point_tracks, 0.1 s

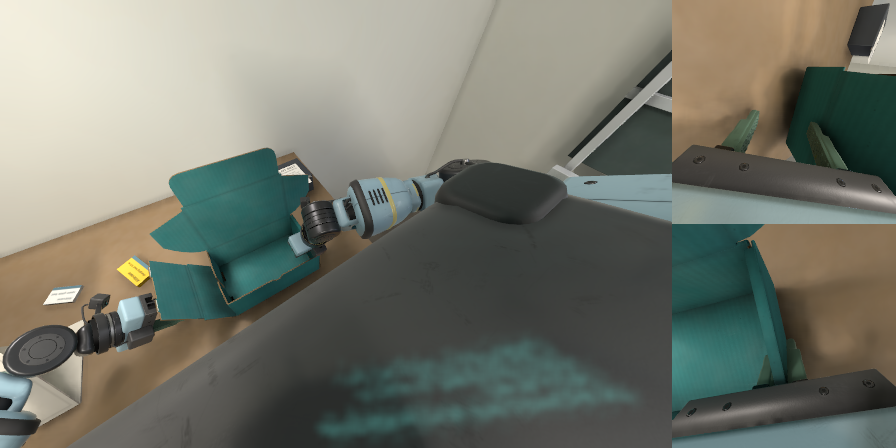R -85 70 651, -26 36 90, 82 -40 40, 9. L -344 191 524, 57 -4 82, 53 -75 -40, 68. Base. Camera 586, 0 -60 -80
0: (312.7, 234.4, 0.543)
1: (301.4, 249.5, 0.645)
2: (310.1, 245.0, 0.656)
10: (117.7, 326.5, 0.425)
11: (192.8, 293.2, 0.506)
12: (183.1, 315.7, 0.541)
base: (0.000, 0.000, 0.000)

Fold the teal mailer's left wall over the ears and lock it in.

0: (312.7, 235.3, 0.544)
1: (301.5, 249.6, 0.646)
2: (308.9, 245.9, 0.656)
10: (124.2, 321.3, 0.426)
11: (198.2, 288.5, 0.506)
12: (188.4, 311.3, 0.542)
